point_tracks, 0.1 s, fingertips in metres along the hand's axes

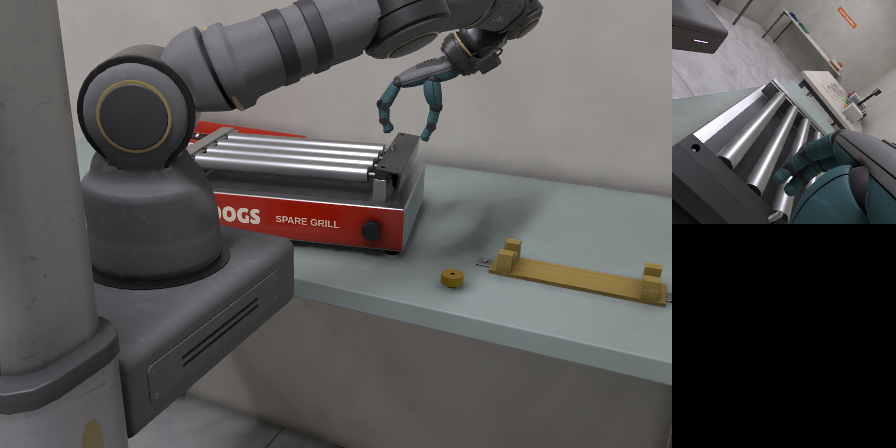R 104 -139 1000, -15 91 39, -95 -24 20, 42, tips 13 11 105, 18 67 105, 4 66 105. Base. Camera 398, 1 -93 -36
0: (422.3, 45.3, 0.953)
1: (426.7, 132.7, 0.994)
2: (385.3, 123.5, 1.006)
3 thumb: (0.013, 0.011, 0.105)
4 index: (0.018, 0.067, 0.105)
5 middle: (0.004, 0.066, 0.105)
base: (0.000, 0.000, 0.000)

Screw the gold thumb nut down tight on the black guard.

0: (435.8, 49.5, 0.903)
1: (445.0, 141.5, 0.939)
2: (402.0, 133.5, 0.958)
3 thumb: (0.013, 0.012, 0.105)
4 index: (0.018, 0.067, 0.106)
5 middle: (0.004, 0.067, 0.105)
